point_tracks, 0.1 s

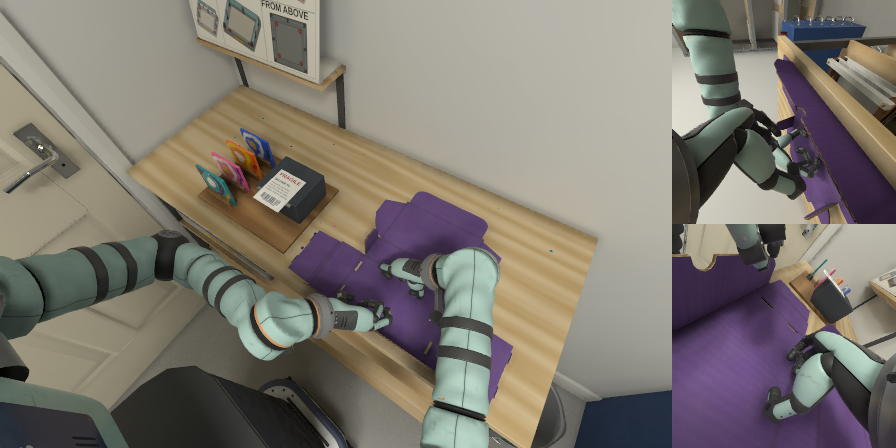R 135 131 673, 4 55 83, -77 -51 38, 28, tips 13 11 90, 13 68 91, 5 37 62. L 57 140 581, 34 -22 92, -93 -26 28, 28, tips 13 -11 90, 13 -67 91, 6 -37 62. Base. Camera 646, -6 -54 -84
0: (407.3, 259.0, 0.573)
1: (408.4, 291.7, 0.664)
2: (389.1, 278.3, 0.682)
3: (0.013, 0.011, 0.090)
4: (0.013, 0.068, 0.091)
5: (0.005, 0.037, 0.062)
10: (346.3, 334.6, 0.471)
11: (353.8, 295.2, 0.588)
12: (379.0, 303.7, 0.574)
13: (0.013, -0.011, 0.090)
14: (0.013, -0.067, 0.091)
15: (0.006, -0.037, 0.062)
base: (0.000, 0.000, 0.000)

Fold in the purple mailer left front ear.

0: (407.0, 261.4, 0.582)
1: (408.8, 294.3, 0.671)
2: (388.2, 279.9, 0.691)
3: (0.011, 0.010, 0.091)
4: (0.012, 0.073, 0.093)
5: (0.005, 0.036, 0.063)
10: (340.2, 326.3, 0.467)
11: (343.6, 295.2, 0.588)
12: (369.3, 301.0, 0.576)
15: (0.005, -0.037, 0.063)
